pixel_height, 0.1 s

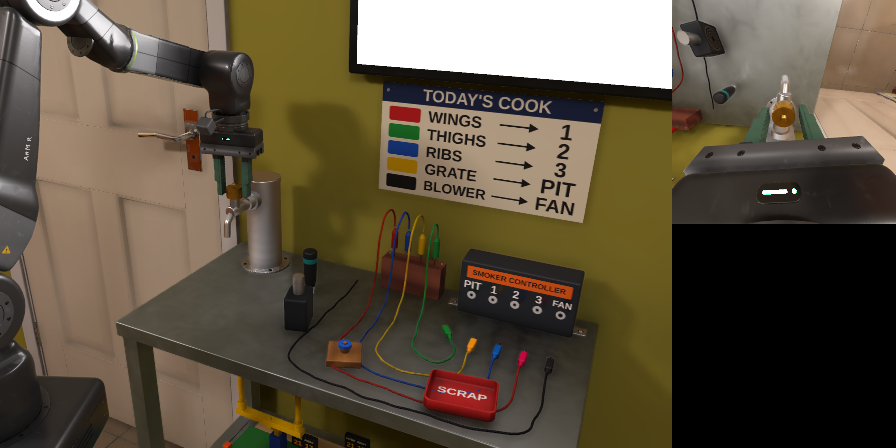R -194 391 1113, -1 100 0, -96 -1 26, 41. Camera 596, 1 38 92, 100 -1 0

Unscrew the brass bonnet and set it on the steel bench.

R233188205500500500460
